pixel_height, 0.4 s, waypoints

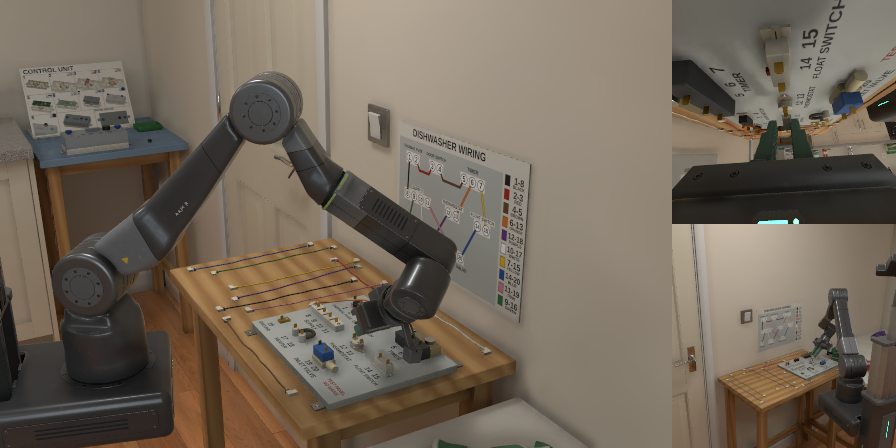R 46 658 1272, -36 64 67, -89 -1 -47, 17. Base. Camera 723, 0 34 94, 100 1 0

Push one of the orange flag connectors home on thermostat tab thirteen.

R365334051501500499483 B500500500
